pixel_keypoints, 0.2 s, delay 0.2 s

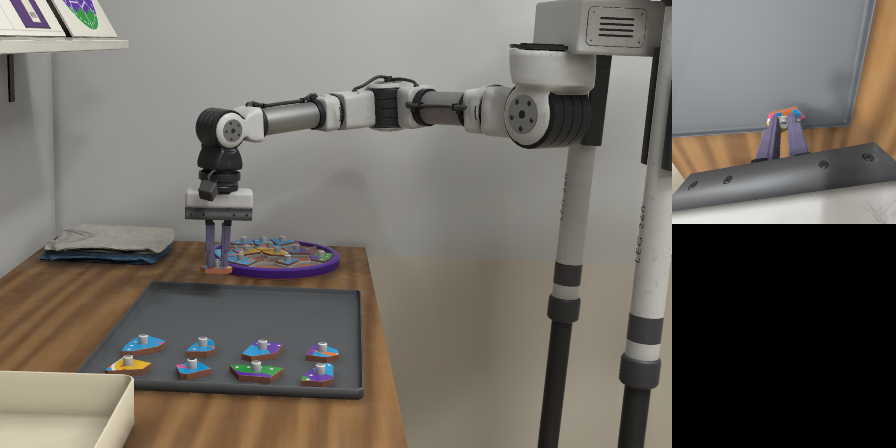R -202 61 1516, -5 98 20, -99 -2 -15, 12. Base. Camera 1184, 4 -98 -20

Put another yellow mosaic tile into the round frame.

R415434574419530575408531572
